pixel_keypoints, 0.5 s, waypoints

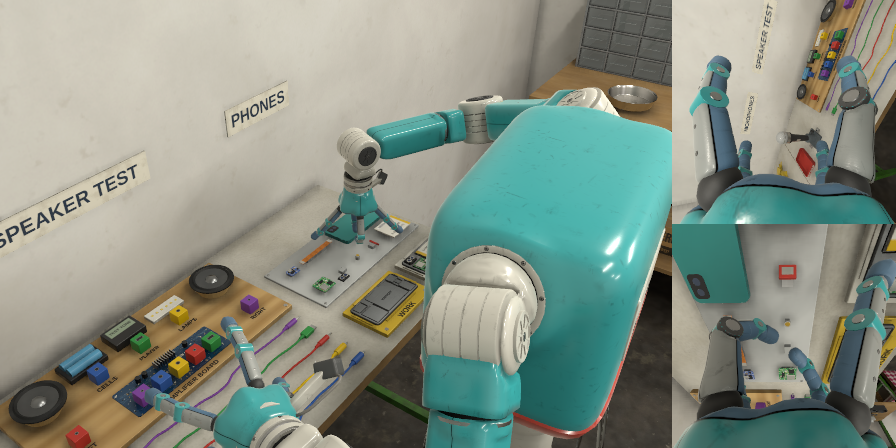R 46 26 1457, 1 82 57, 12 56 -82, 20, tips 0 -17 111, 93 0 112, 0 17 111, -93 0 112. L -124 179 722, -55 -19 82, 82 5 56, 126, tips 0 73 123, 73 0 123, 0 -73 123, -73 0 123. Base. Camera 902, -2 -83 -56

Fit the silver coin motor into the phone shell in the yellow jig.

R522479515519537516522556512t500500499i503500497m500500500r497500497 B500500500
